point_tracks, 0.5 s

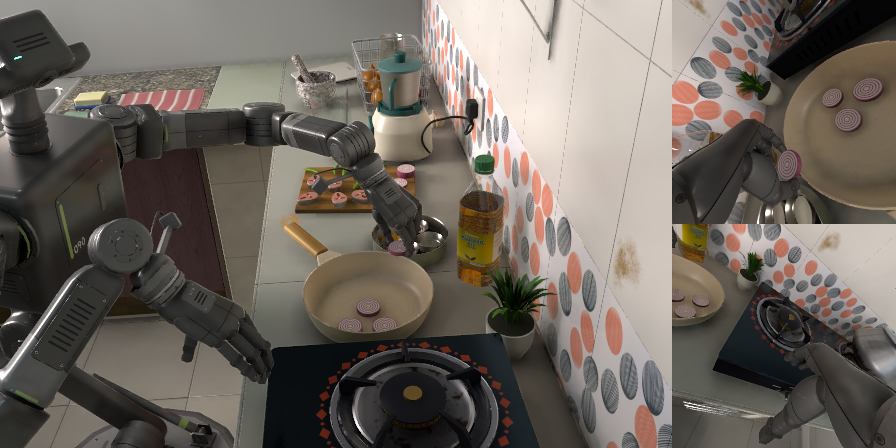R -154 190 919, 7 84 54, 98 6 -20, 96, tips 15 -12 123, 21 106 124, 4 106 125, -13 107 122, -28 104 102. L 126 43 1291, 23 74 63, -60 -40 70, 26, tips 15 -18 124, 15 -74 125, 7 -44 70, -10 -41 62, -21 -39 56. Base. Camera 1631, -7 -84 -54
0: (211.1, 291.3, 0.854)
1: (187.0, 354.0, 0.931)
2: (264.9, 362.1, 0.907)
3: (0.015, -0.012, 0.123)
4: (0.021, 0.106, 0.124)
5: (0.004, 0.106, 0.125)
6: (-0.013, 0.107, 0.122)
7: (-0.028, 0.104, 0.102)
10: (387.6, 198.0, 1.215)
11: (391.2, 239.6, 1.307)
12: (406.7, 249.6, 1.275)
13: (0.015, -0.018, 0.124)
14: (0.015, -0.074, 0.125)
15: (0.007, -0.044, 0.070)
16: (-0.010, -0.041, 0.062)
17: (-0.021, -0.039, 0.056)
base: (0.000, 0.000, 0.000)

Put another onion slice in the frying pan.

0: (211.1, 291.8, 0.854)
1: (187.0, 354.5, 0.930)
2: (264.9, 362.7, 0.907)
10: (386.4, 248.3, 1.167)
11: (395.7, 290.7, 1.250)
12: (403.7, 299.9, 1.226)
13: (0.016, -0.021, 0.123)
14: (0.016, -0.070, 0.125)
15: (0.007, -0.044, 0.071)
